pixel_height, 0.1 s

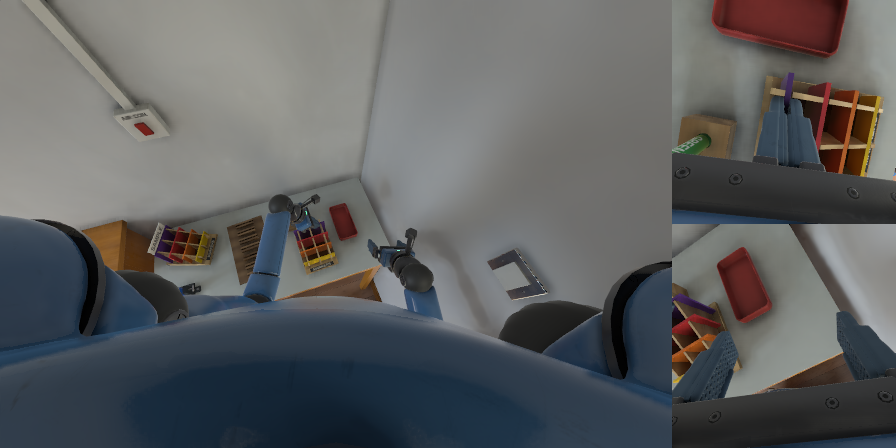R 167 721 274, -14 73 67, 99 16 4, 94. L -84 810 394, 40 90 15, 35 0 -94, 4. Base. Camera 924, 0 90 44, 100 0 0

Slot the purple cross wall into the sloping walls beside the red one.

R384244203 L314224112500500500515 B500500500
